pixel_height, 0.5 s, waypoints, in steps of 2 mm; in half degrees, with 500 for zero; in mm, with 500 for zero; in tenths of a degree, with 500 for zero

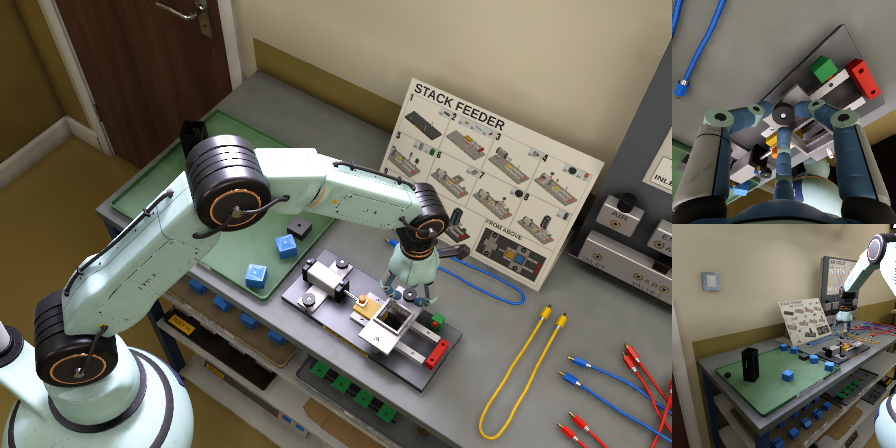R 138 1123 681, 1 100 0, -35 0 -94, 31, tips 0 -24 146, 20 11 147, -21 12 147. Base. Camera 2104, 0 80 60, 100 1 0

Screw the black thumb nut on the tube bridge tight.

R409293487500500500490t500505500i496498500m506497500
